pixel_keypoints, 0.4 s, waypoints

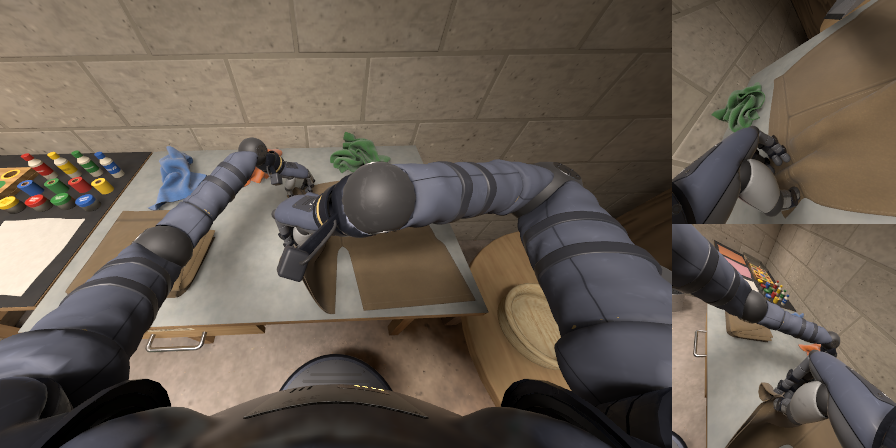R -74 41 405, -14 61 78, -76 -57 30, 0, tips 13 37 125, 21 51 126, 3 51 126, -13 47 121, -28 49 109. L -118 -103 767, 1 60 80, -86 41 -30, 37, tips 15 -19 124, 21 -69 126, 4 -72 125, -13 -63 122, -28 -90 109. Base. Head 0 53. Camera 1363, 0 -61 -79

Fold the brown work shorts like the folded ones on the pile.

R458464504462538502455528502t507535482i497480491m502489494r500501500l500501500 L460413508458459509470452504t500493500i500509500m500508500r500510499l500500500 B500500500 E500500
